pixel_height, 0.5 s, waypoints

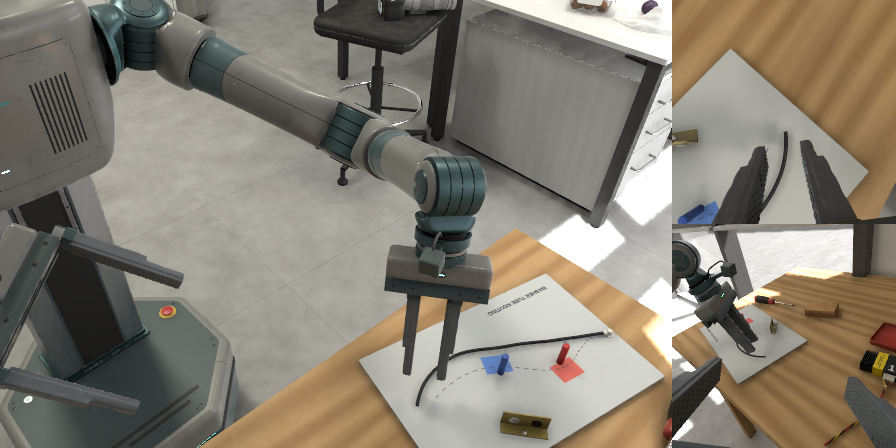R -195 472 371, 89 45 -2, -17 31 -93, 128. L 122 647 462, -6 95 -32, -98 0 19, 35. Camera 710, 0 65 76, 100 0 0

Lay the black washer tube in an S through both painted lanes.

R149336238500500500500 L421386021500498501500
